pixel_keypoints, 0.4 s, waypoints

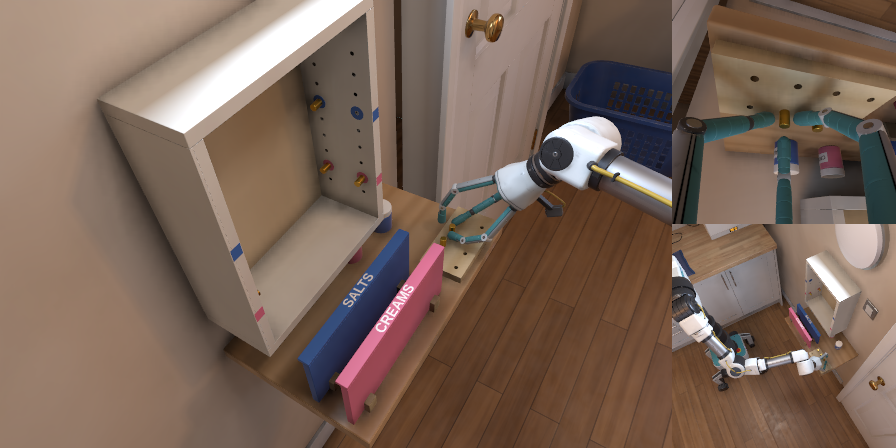R 221 1 975, -53 41 74, -68 32 -66, 24, tips 0 -18 199, 16 10 199, -16 9 200. Base. Camera 759, -10 -69 -72

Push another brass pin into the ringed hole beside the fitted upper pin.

R661458500618495496609504504t500508500i493496500m500500500 B500500500
